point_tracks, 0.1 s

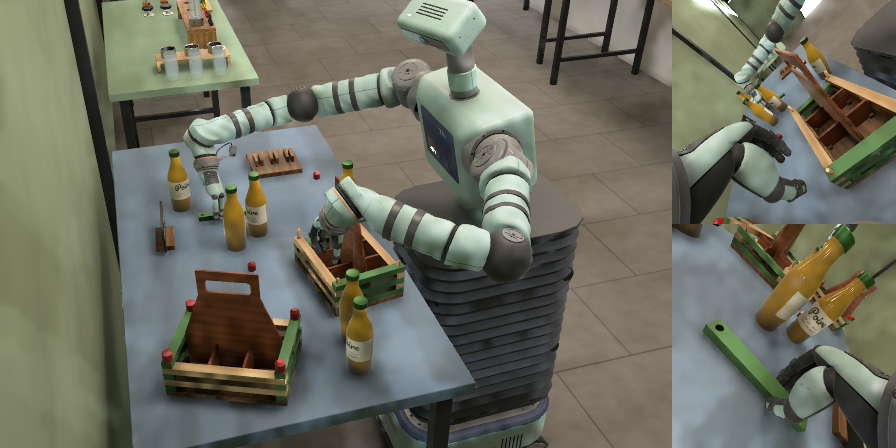R -302 -28 1902, 1 84 54, 28 52 -81, 15, tips 13 24 104, 18 51 106, 3 51 105. L -16 60 1485, 1 84 54, 53 46 -71, 34, tips 13 -16 105, 18 -62 106, 4 -63 106. Base. Camera 1019, -1 -84 -54
0: (213.3, 171.5, 1.836)
1: (217.0, 208.9, 1.916)
2: (219.0, 215.8, 1.887)
3: (0.013, 0.024, 0.104)
4: (0.018, 0.051, 0.106)
5: (0.003, 0.051, 0.105)
10: (325.9, 202.1, 1.419)
11: (334.2, 259.6, 1.465)
12: (320.0, 246.6, 1.504)
13: (0.013, -0.016, 0.105)
14: (0.018, -0.062, 0.106)
15: (0.004, -0.063, 0.106)
base: (0.000, 0.000, 0.000)

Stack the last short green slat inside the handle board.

0: (213.3, 171.5, 1.836)
1: (217.4, 210.3, 1.910)
2: (218.6, 214.3, 1.893)
3: (0.015, 0.039, 0.100)
4: (0.017, 0.042, 0.103)
5: (0.003, 0.046, 0.103)
10: (325.8, 202.1, 1.419)
11: (334.1, 259.6, 1.465)
12: (319.9, 246.5, 1.504)
13: (0.012, -0.016, 0.105)
